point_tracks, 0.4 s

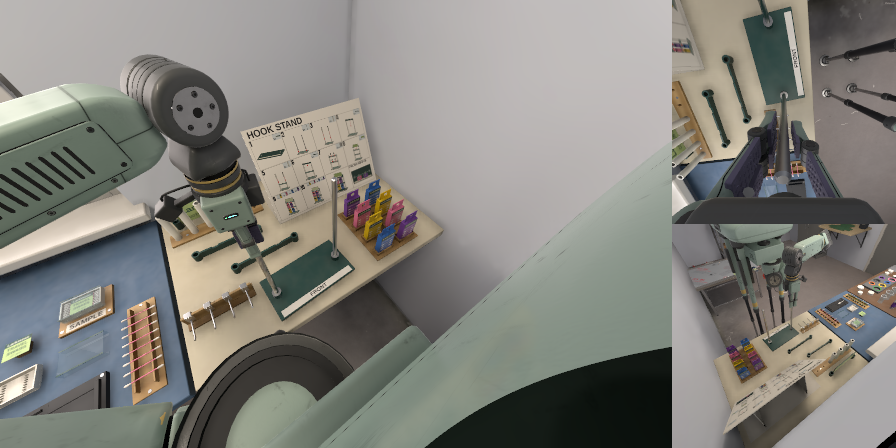R -154 36 409, 0 63 78, 42 70 -57, 18. Base. Camera 592, 0 -63 -77
0: (225.6, 195.1, 0.316)
1: (248.3, 235.3, 0.420)
2: (252.6, 251.1, 0.398)
base: (0.000, 0.000, 0.000)

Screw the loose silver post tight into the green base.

0: (225.4, 195.0, 0.316)
1: (249.2, 238.7, 0.415)
2: (251.5, 247.1, 0.403)
